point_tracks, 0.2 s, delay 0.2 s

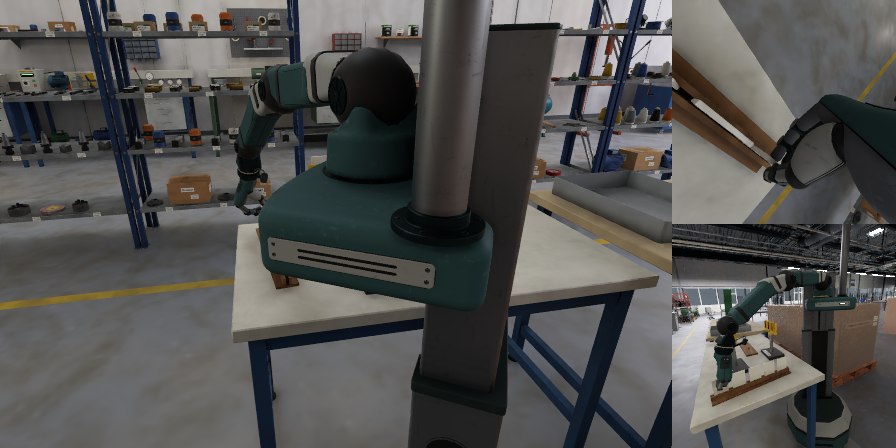R -244 -37 1299, 46 56 69, -84 53 13, 2, tips 13 25 126, 20 42 117, 5 43 112. Base. Camera 552, -1 -92 -39
0: (235.4, 188.5, 1.216)
1: (261.8, 209.6, 1.298)
2: (256.2, 213.3, 1.301)
3: (0.013, 0.025, 0.126)
4: (0.020, 0.042, 0.117)
5: (0.005, 0.043, 0.112)
base: (0.000, 0.000, 0.000)

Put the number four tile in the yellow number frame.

0: (233.1, 188.1, 1.213)
1: (259.3, 209.5, 1.295)
2: (254.2, 212.8, 1.298)
3: (0.015, 0.038, 0.124)
4: (0.020, 0.040, 0.115)
5: (0.005, 0.039, 0.109)
